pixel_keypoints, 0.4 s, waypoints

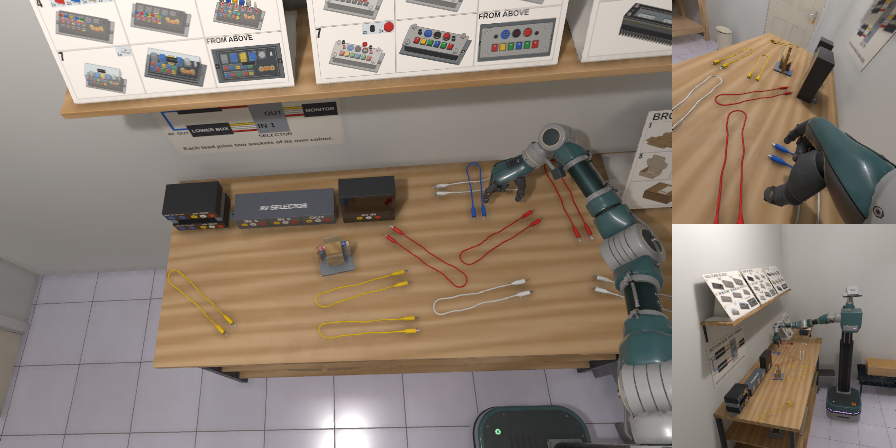R 469 -72 1294, 10 66 75, -100 5 9, 49, tips 15 3 125, 15 91 126, 6 43 73, -10 40 66, -21 39 60. Base. Camera 1276, -10 -41 -91

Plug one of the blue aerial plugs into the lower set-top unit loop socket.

R669403525674449524647451525t500496499i500503499m500500500r500500500l500500500 B500500500
